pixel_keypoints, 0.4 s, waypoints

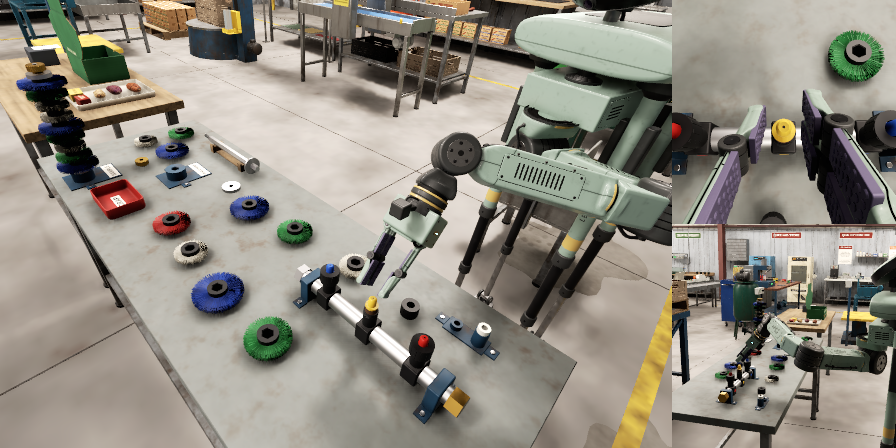R 72 99 617, -50 86 12, -68 -47 55, 28. Base. Camera 617, 5 -79 -61

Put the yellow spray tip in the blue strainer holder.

R575506518550606518530583517
